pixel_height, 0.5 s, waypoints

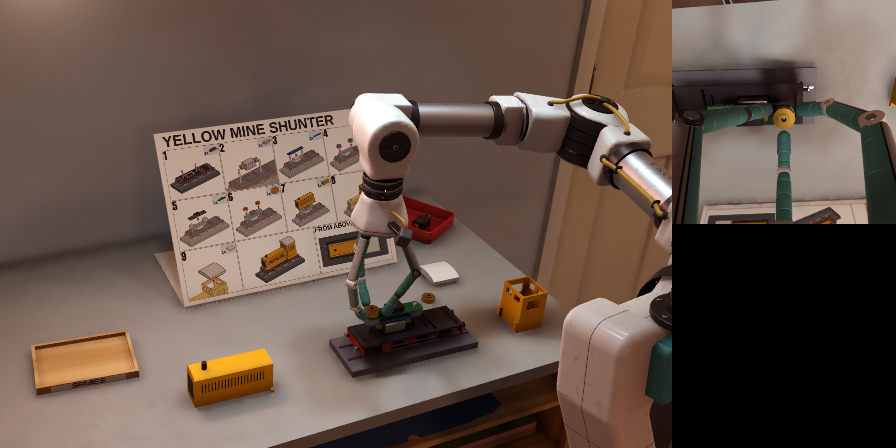R 99 783 1154, 0 100 0, -99 0 13, 30, tips 0 -21 200, 18 11 199, -18 11 199. Camera 878, 3 48 88, 100 -5 0

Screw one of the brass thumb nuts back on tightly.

R371306094500512500476t500513497i486492496m514492496
